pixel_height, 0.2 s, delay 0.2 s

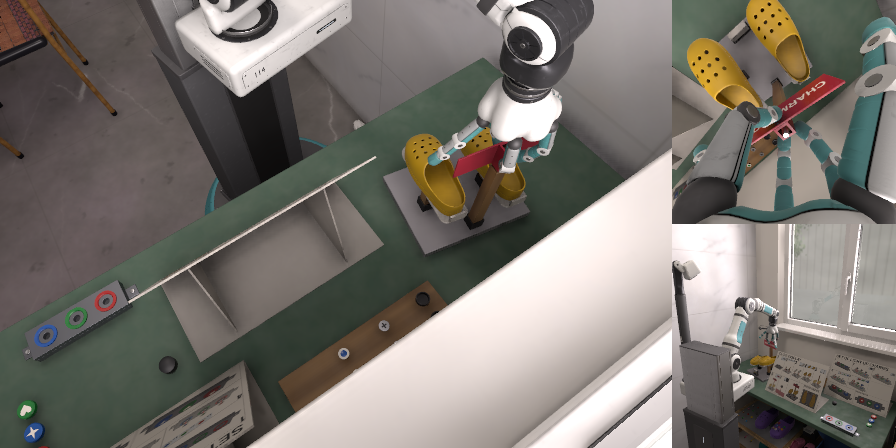R 235 600 427, 11 99 6, 40 1 -92, 23, tips 0 -18 147, 107 -35 133, 12 16 147, -12 17 146, -107 -34 135. Camera 867, -4 89 45, 100 5 0

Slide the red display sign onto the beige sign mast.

R504151261500500500497t500501500i500500500m499499500r500499500l499500499
